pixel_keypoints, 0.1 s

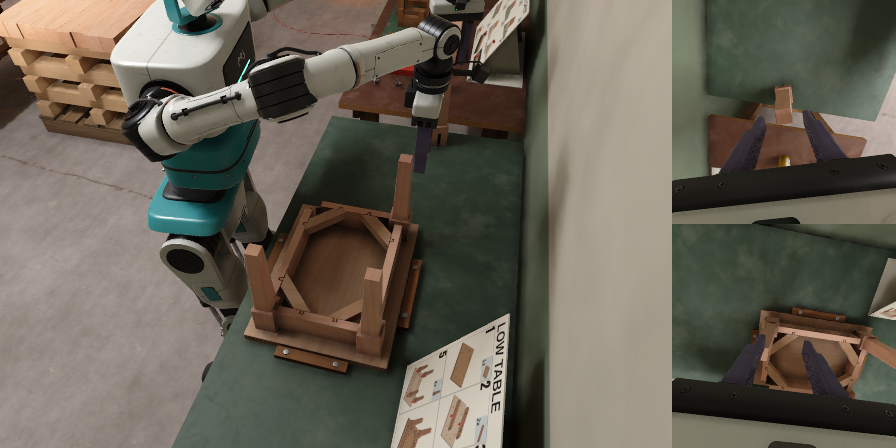R 179 -140 1044, 2 68 73, -26 71 -66, 59. L 307 -449 1375, 3 68 74, -100 5 -1, 59. Base. Camera 1765, -3 -68 -73

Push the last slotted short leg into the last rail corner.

R591325500 L616204514595267513624265513 B500500500
